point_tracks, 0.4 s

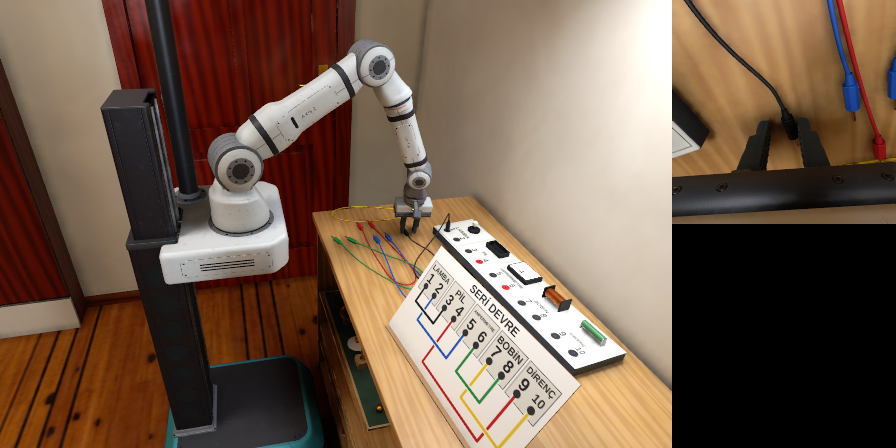R 235 17 1494, -3 72 69, -100 0 -5, 28. Base. Camera 817, 2 -85 -53
0: (412.9, 200.3, 1.410)
1: (414.7, 228.1, 1.495)
2: (399.9, 228.2, 1.492)
base: (0.000, 0.000, 0.000)

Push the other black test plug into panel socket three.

0: (414.9, 205.6, 1.396)
1: (414.1, 228.2, 1.496)
2: (399.6, 228.5, 1.490)
